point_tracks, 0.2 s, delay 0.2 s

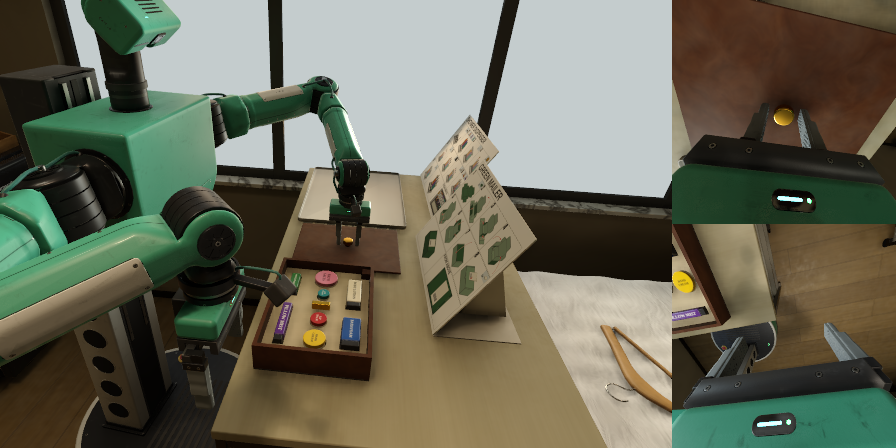R -153 183 548, -4 87 49, -10 49 -87, 110. L 35 47 1177, -4 87 49, -100 -8 5, 42. Base. Camera 1469, 4 -87 -49
0: (210.6, 288.9, 0.489)
1: (235.3, 325.4, 0.604)
2: (202.1, 401.7, 0.492)
10: (349.6, 202.1, 1.118)
11: (336.3, 238.6, 1.178)
12: (357.8, 240.4, 1.175)
base: (0.000, 0.000, 0.000)

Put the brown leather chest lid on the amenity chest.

0: (210.7, 288.9, 0.489)
1: (235.4, 325.5, 0.604)
2: (202.2, 401.7, 0.492)
10: (349.9, 202.2, 1.119)
11: (343.0, 239.2, 1.178)
12: (351.6, 239.9, 1.177)
